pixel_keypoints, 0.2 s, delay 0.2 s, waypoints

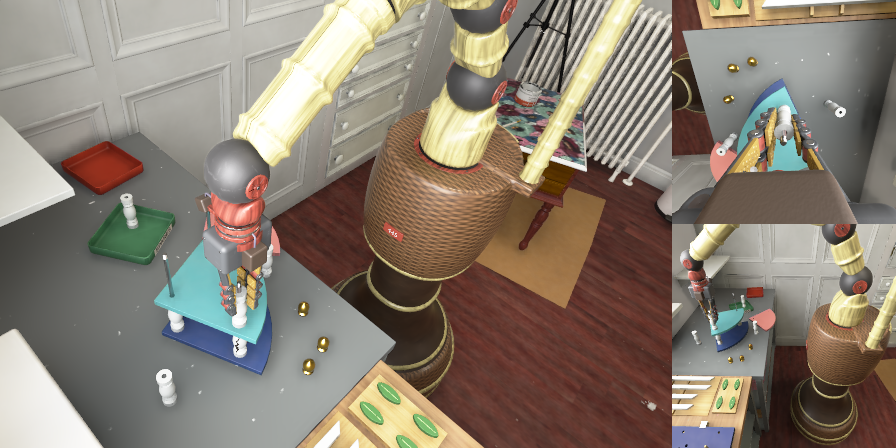R -164 128 784, -14 70 70, -67 46 -59, 23. Base. Camera 1628, 14 -70 -70

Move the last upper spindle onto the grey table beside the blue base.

R402535489408601483398611500
